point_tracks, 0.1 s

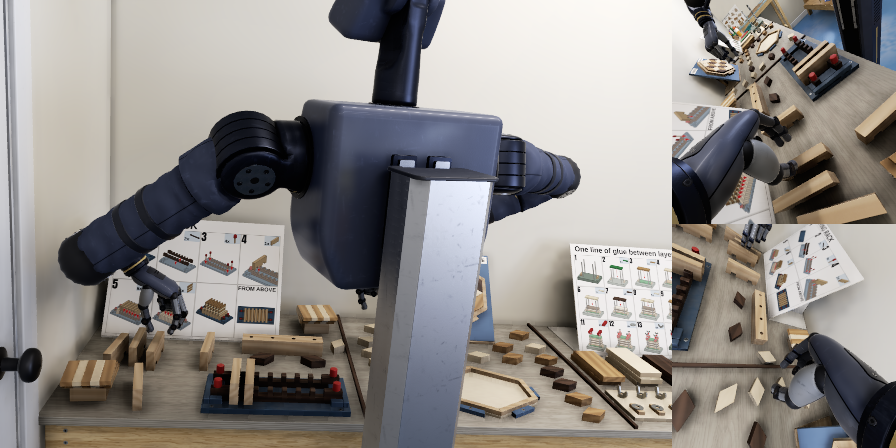R 88 194 1441, -8 97 22, -91 -16 38, 15, tips 15 26 124, 15 68 126, 6 43 74, -10 40 66, -21 39 59. L -385 226 1343, -7 97 22, -100 -6 -8, 30, tips 15 -24 124, 24 -69 125, 6 -69 125, -10 -40 66, -21 -39 60. Base. Camera 1491, 9 -97 -22
0: (377.2, 256.4, 1.414)
1: (379.2, 306.7, 1.434)
2: (365.3, 303.5, 1.447)
3: (0.015, 0.026, 0.124)
4: (0.015, 0.068, 0.126)
5: (0.006, 0.043, 0.074)
6: (-0.010, 0.040, 0.066)
7: (-0.021, 0.039, 0.059)
10: (160.6, 273.8, 1.316)
11: (148.7, 325.3, 1.341)
12: (171.7, 326.2, 1.345)
13: (0.015, -0.024, 0.124)
14: (0.024, -0.069, 0.125)
15: (0.006, -0.069, 0.125)
16: (-0.010, -0.040, 0.066)
17: (-0.021, -0.039, 0.060)
base: (0.000, 0.000, 0.000)

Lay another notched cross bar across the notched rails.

0: (377.4, 256.4, 1.414)
1: (379.3, 306.7, 1.433)
2: (365.5, 303.6, 1.447)
4: (0.015, 0.068, 0.125)
10: (159.4, 279.7, 1.321)
11: (147.0, 330.6, 1.346)
12: (169.8, 331.8, 1.350)
